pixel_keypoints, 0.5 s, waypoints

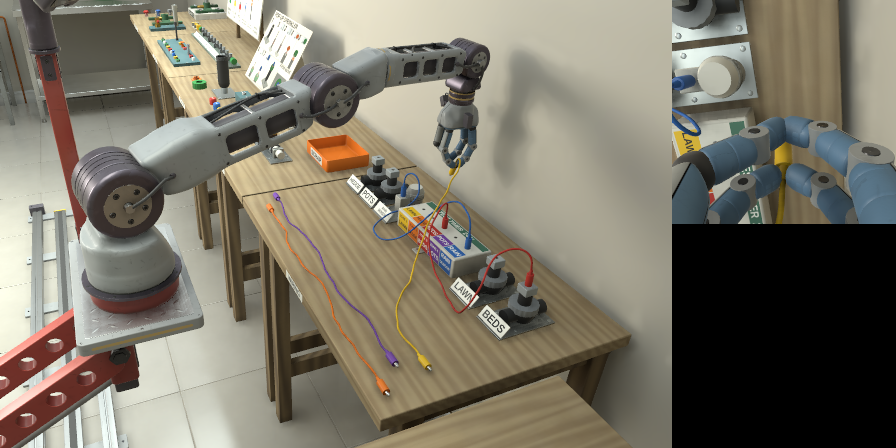R 288 -161 1446, -2 84 54, 95 -15 27, 0, tips 18 -3 145, 18 5 146, -18 8 147, -18 -9 146. Base. Camera 1602, 2 -86 -51

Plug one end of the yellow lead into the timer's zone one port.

R599319496603394476608391481t500533475i500453458m500452458r500548460 B500501500
